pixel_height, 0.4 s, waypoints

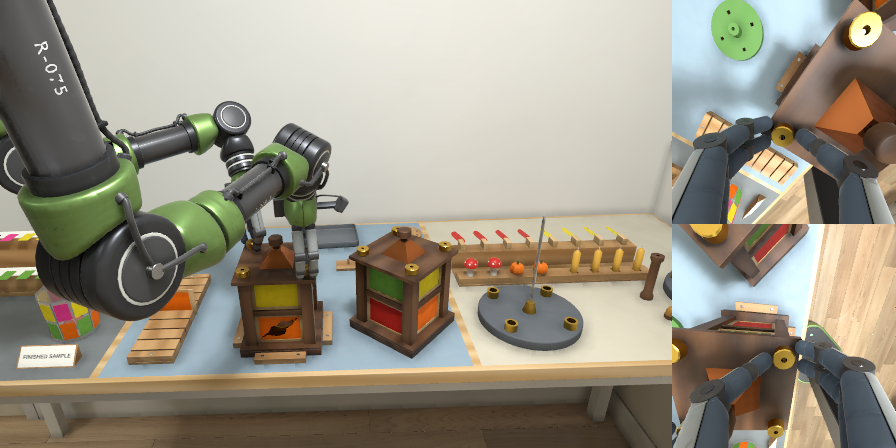R -75 431 757, 1 100 -7, 20 -7 -98, 26, tips 0 -22 145, 12 21 146, -12 21 147. L -189 432 871, -2 100 5, 49 6 -87, 26, tips 0 22 145, 12 -21 147, -12 -21 146. Base. Camera 624, -2 42 91, 100 4 0

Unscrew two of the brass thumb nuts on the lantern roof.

R304263193501543499503t500500500i500501500m500501500 L252239192499543501503t500502501i500499500m500499500 B500500500
